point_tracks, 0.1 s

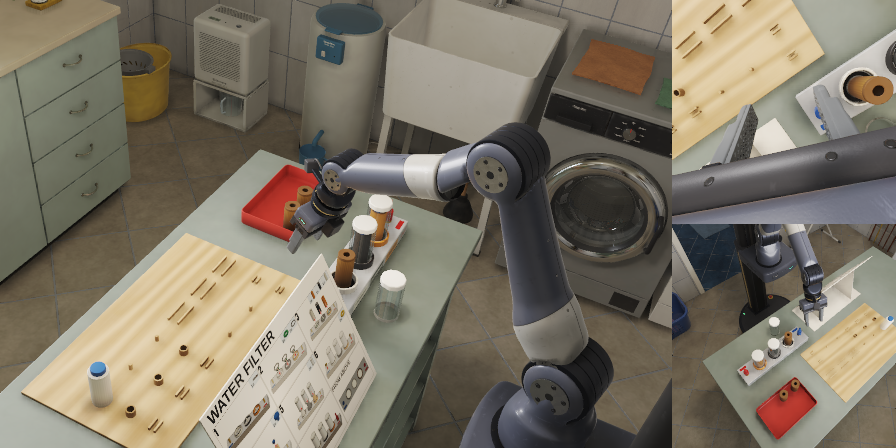R -62 32 1499, -36 56 75, 69 -39 61, 58. Base. Camera 1198, 10 -76 -64
0: (325.1, 204.5, 1.408)
1: (290.2, 246.8, 1.475)
2: (317.9, 231.2, 1.522)
base: (0.000, 0.000, 0.000)

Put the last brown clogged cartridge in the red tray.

0: (342.5, 207.2, 1.448)
1: (308.5, 247.4, 1.518)
2: (336.7, 233.4, 1.562)
